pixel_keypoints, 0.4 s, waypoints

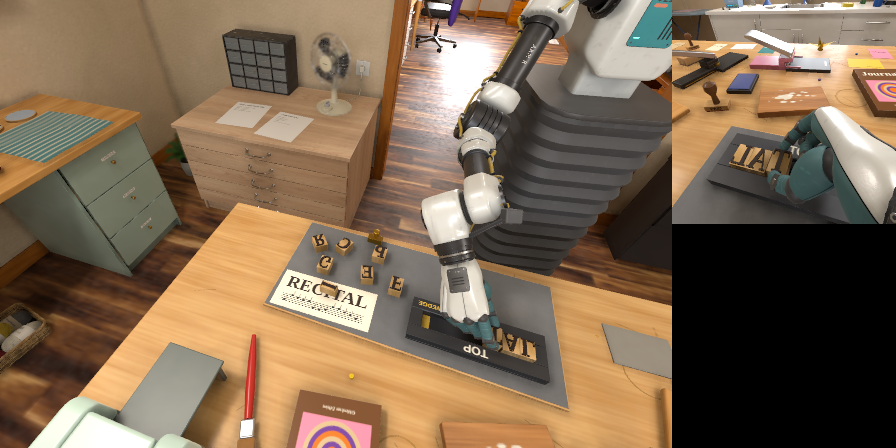R 273 188 544, 55 75 36, -37 61 -70, 17, tips 15 25 124, 15 69 125, 7 45 63, -10 42 56, -22 42 51. Base. Camera 559, 2 -71 -70

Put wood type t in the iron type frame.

R630595508656656498656672517t501513497i501488497m500500500r500500500l501499501 B500500500
